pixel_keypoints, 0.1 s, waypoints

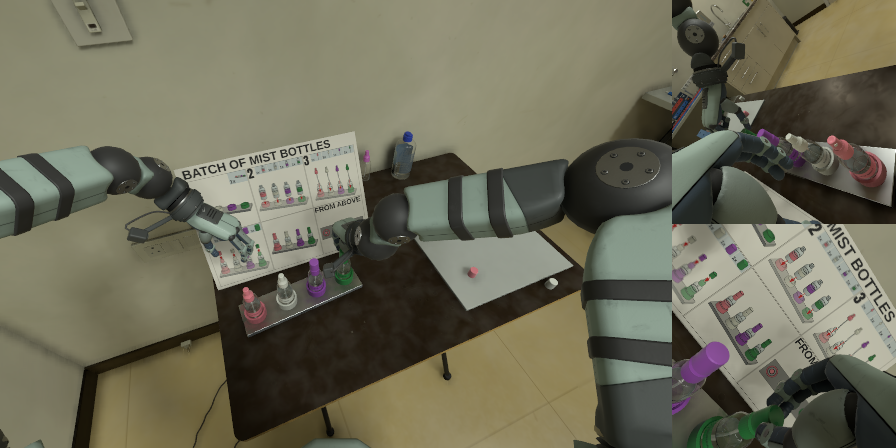R 17 59 662, 0 59 80, -39 -74 55, 13, tips 13 26 104, 19 51 105, 5 52 105, -8 37 46. L -217 61 608, 2 70 71, -99 -7 9, 49, tips 12 -8 104, 20 -70 105, 5 -70 105, -8 -34 55. Base. Head 0 48. Camera 660, 0 -67 -75

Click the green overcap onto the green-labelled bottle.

R508489502508544506505533496t502514497i499490496m500494497r500500500 L375479499377541500411545500t500501500i500500500m500500500r500500498 B500500500 E498499
